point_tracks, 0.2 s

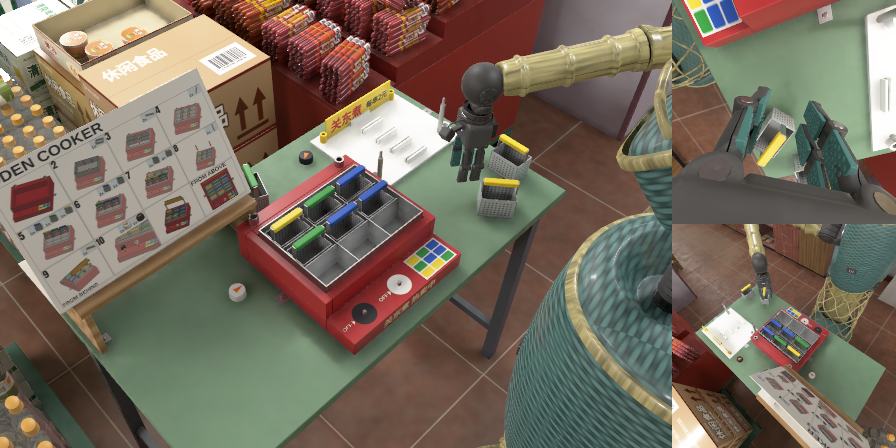R 297 -131 1552, -1 67 74, -17 -74 66, 42. Base. Camera 1233, 0 -66 -75
0: (473.0, 125.1, 1.462)
1: (468.4, 175.0, 1.531)
2: (460.4, 156.6, 1.572)
base: (0.000, 0.000, 0.000)

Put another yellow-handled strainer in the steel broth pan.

0: (492.6, 126.6, 1.481)
1: (485.8, 175.9, 1.549)
2: (481.8, 157.5, 1.591)
